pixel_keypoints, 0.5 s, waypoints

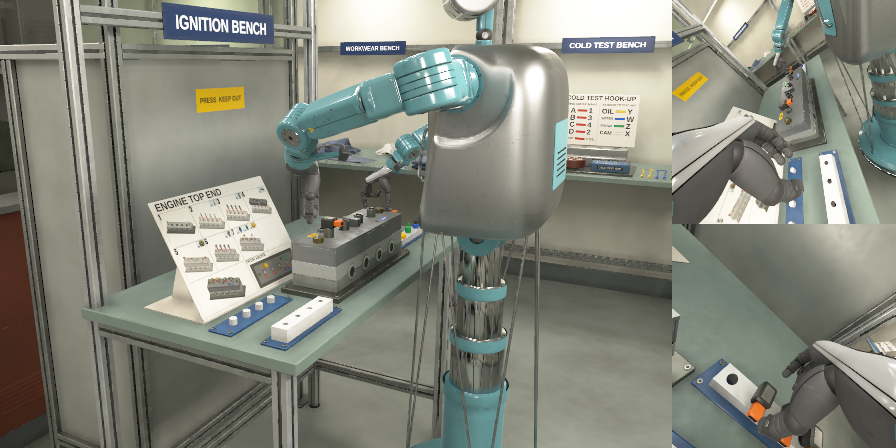R 134 -66 2079, 0 97 24, -88 -11 46, 43, tips 15 7 125, 15 87 126, 6 43 74. L -55 -20 1310, 0 97 25, 3 25 -97, 32, tips 16 -23 124, 24 -70 125, 6 -70 125. Base. Camera 572, 0 -97 -25

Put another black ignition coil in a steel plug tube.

R539437505545491506531488504t500500500i500501500m500500499 L472400500473488502473480498t500500500i500500500m500499500 B500500500
